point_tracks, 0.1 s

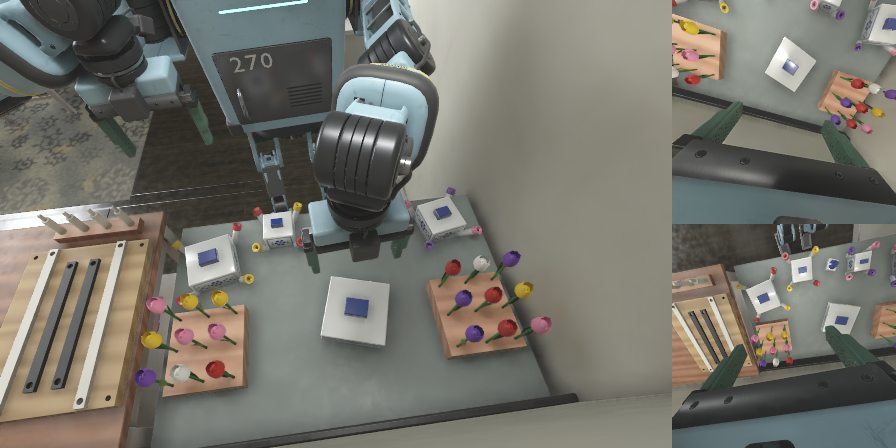R -265 -130 511, 3 53 85, 98 -18 7, 110. L 30 47 473, 3 53 85, 98 -18 7, 110. Base. Camera 853, -3 -53 -85
0: (121.9, 69.9, 0.409)
1: (124.7, 147.2, 0.506)
2: (208.6, 134.1, 0.516)
10: (357.3, 209.0, 0.371)
11: (398.3, 247.3, 0.477)
12: (311.3, 263.8, 0.468)
base: (0.000, 0.000, 0.000)

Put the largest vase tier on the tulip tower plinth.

0: (122.1, 70.0, 0.409)
1: (124.7, 147.4, 0.506)
2: (208.7, 134.2, 0.515)
10: (357.6, 209.4, 0.371)
11: (398.5, 247.6, 0.477)
12: (311.4, 264.0, 0.468)
base: (0.000, 0.000, 0.094)
